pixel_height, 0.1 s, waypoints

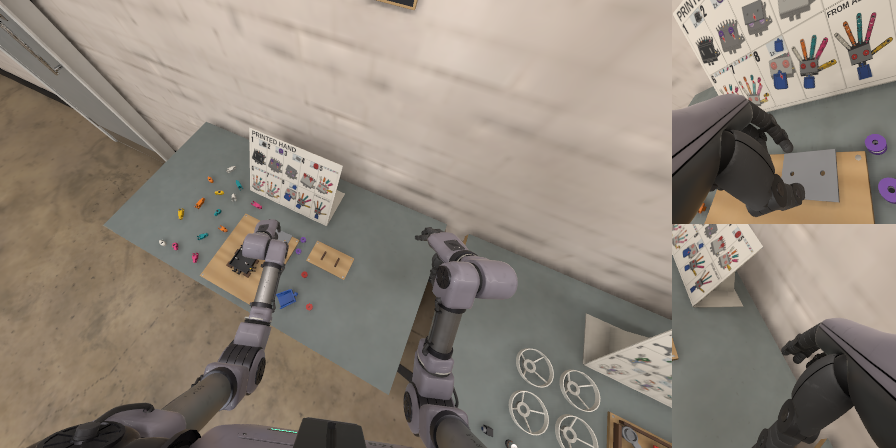R 268 641 173, 0 100 0, -15 0 99, 96, tips 15 -12 123, 26 105 124, 5 106 125, -16 106 122, -40 102 103. L -240 856 311, 0 100 0, 9 0 -100, 21, tips 15 -21 124, 23 -71 125, 5 -44 74, -11 -40 66, -27 -38 60. Base. Camera 944, 0 92 39, 100 0 0

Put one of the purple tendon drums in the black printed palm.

R426254303501501500500 L276235089500500500500t500500500i500500500m500500501r500499500l500500500 B472551391
